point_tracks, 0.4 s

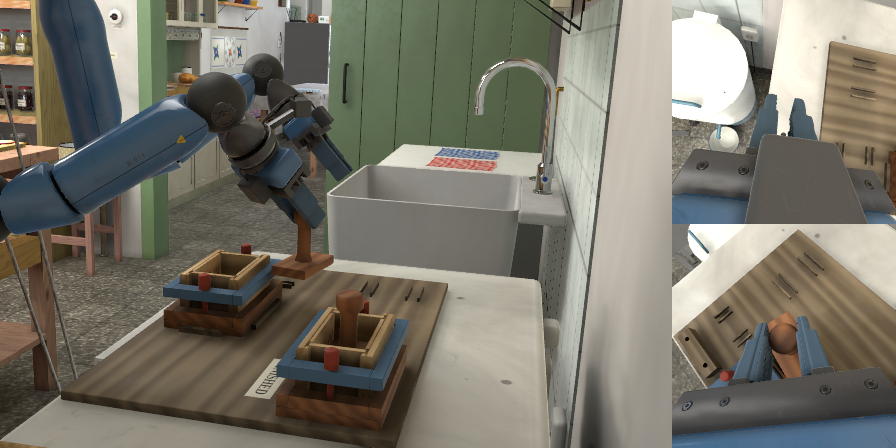R -43 -14 1116, 48 62 63, 68 19 -70, 29. L 10 -96 1406, 63 77 1, -23 20 -95, 17. Base. Camera 397, 4 -97 -23
0: (259.8, 156.7, 1.041)
1: (293.7, 209.9, 1.133)
2: (316.2, 216.1, 1.099)
10: (298.5, 118.1, 1.405)
11: (338.4, 171.2, 1.388)
12: (343.0, 168.4, 1.423)
base: (0.000, 0.000, 0.000)

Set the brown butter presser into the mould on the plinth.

0: (214.4, 130.5, 1.011)
1: (253.7, 187.9, 1.099)
2: (264.5, 190.1, 1.086)
10: (298.3, 118.1, 1.405)
11: (338.2, 171.1, 1.388)
12: (342.9, 168.3, 1.423)
